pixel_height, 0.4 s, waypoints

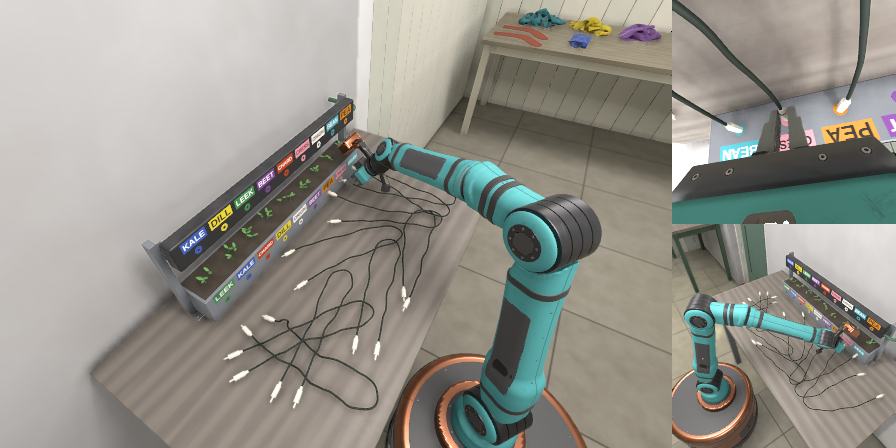R 36 783 968, -56 75 36, -54 0 -84, 12. Camera 833, -1 72 69, 100 2 0

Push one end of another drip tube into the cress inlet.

R346179049500501500489
